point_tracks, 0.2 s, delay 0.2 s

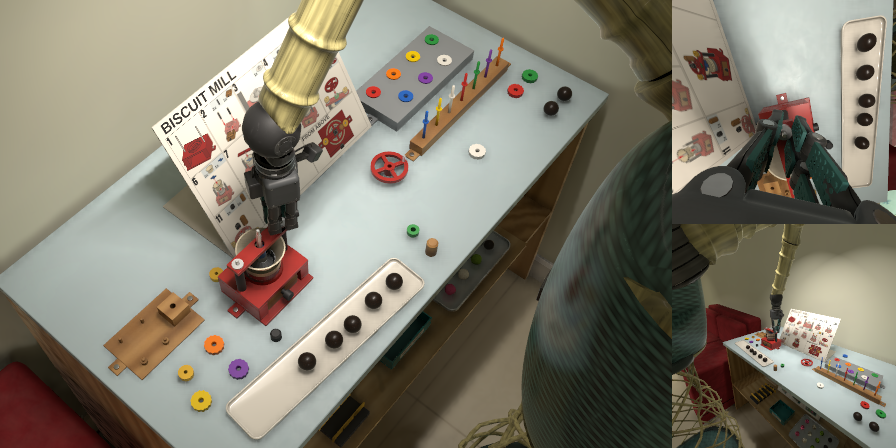R -95 -10 1354, 0 56 83, 34 78 -53, 14. Base. Camera 2062, 0 -56 -83
0: (275.3, 173.7, 1.255)
1: (276.4, 209.1, 1.363)
2: (282.6, 224.7, 1.345)
base: (0.000, 0.000, 0.000)

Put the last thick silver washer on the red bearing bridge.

0: (275.2, 174.3, 1.257)
1: (275.2, 206.8, 1.368)
2: (283.7, 228.3, 1.343)
